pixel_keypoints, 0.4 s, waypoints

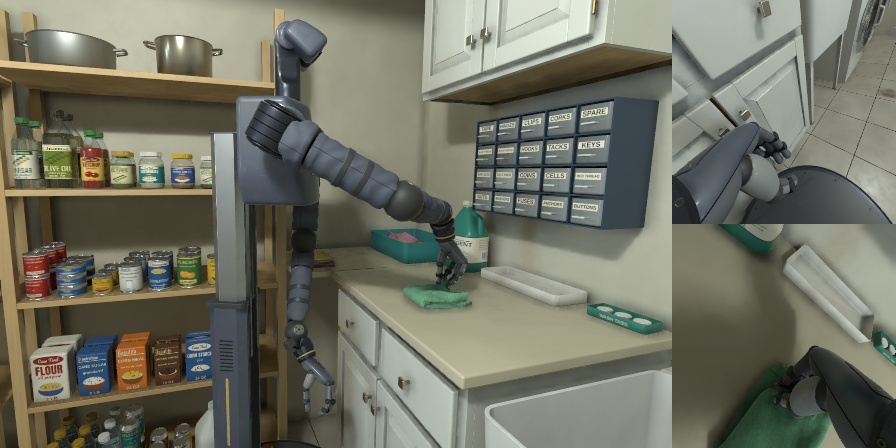R 333 179 1204, -34 94 2, 89 31 34, 0, tips 14 36 126, 21 51 126, 3 50 126, -12 47 122, -28 49 109. L -60 530 1101, -18 96 -21, -96 -12 26, 25, tips 15 -27 124, 21 -67 125, 4 -67 125, -12 -67 122, -28 -69 109. Base. Camera 1286, 1 -99 -13

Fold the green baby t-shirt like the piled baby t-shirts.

R618529514603580514608583514t502521493i499489496m501495497r500501500l500501500 L486709500470770501487778499t500500500i500501501m500500500l500500500 B500500500
